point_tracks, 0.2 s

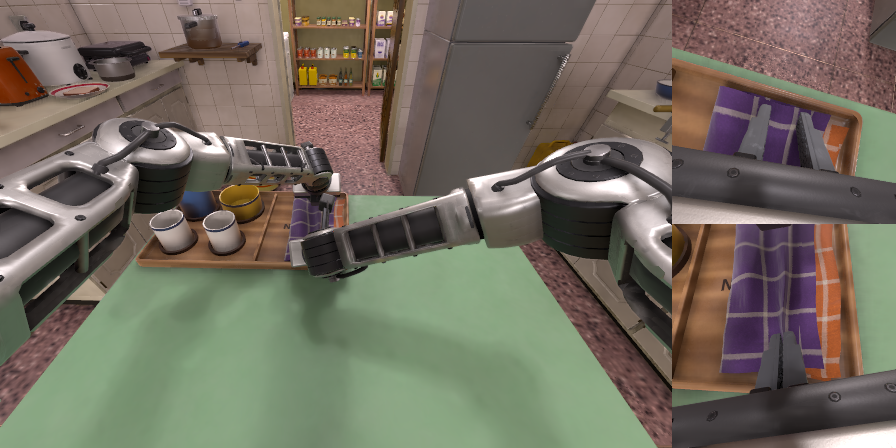R -41 54 579, -13 6 99, 98 -12 13, 2. L -49 -73 723, -3 19 98, 100 -3 3, 29. Base. Camera 452, 0 -75 -66
0: (320.5, 249.0, 0.461)
1: (311.7, 247.8, 0.578)
2: (321.4, 246.5, 0.581)
10: (315.6, 181.7, 0.605)
11: (326.3, 196.5, 0.724)
12: (308.7, 196.9, 0.722)
base: (0.000, 0.000, 0.000)

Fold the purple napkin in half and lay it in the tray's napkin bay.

0: (325.4, 249.3, 0.462)
1: (306.6, 249.8, 0.576)
2: (334.1, 246.1, 0.585)
10: (319.2, 182.4, 0.606)
11: (332.0, 197.0, 0.725)
12: (309.4, 197.5, 0.723)
